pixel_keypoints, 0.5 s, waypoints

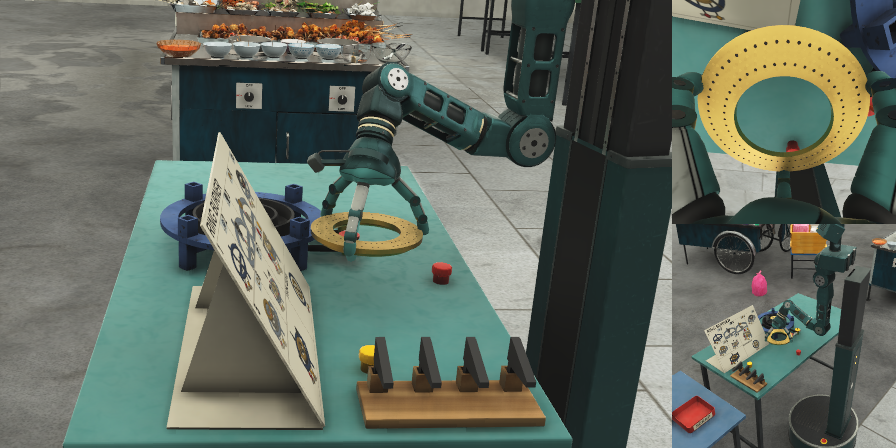R 49 15 1472, -6 94 33, 30 -30 91, 148, tips 0 -96 145, 84 49 145, -84 49 144. Base. Camera 614, 5 -94 -34

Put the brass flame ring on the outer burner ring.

R490358548457476557512443539t500514505i475486510m524486510 B500500500
